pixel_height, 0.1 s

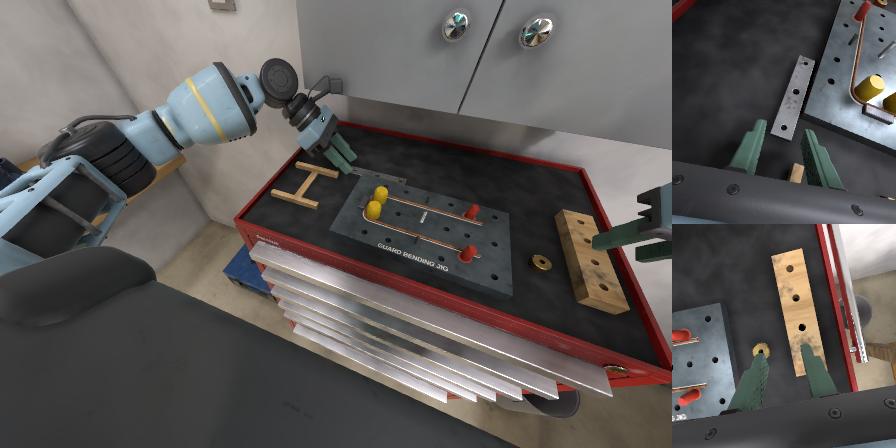R 380 245 162, 13 93 33, 93 0 -38, 37. L 29 312 443, 68 71 -17, -24 -1 -97, 40. Base. Camera 342, 0 77 63, 100 0 0

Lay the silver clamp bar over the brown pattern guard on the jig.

R626246097 L352165020
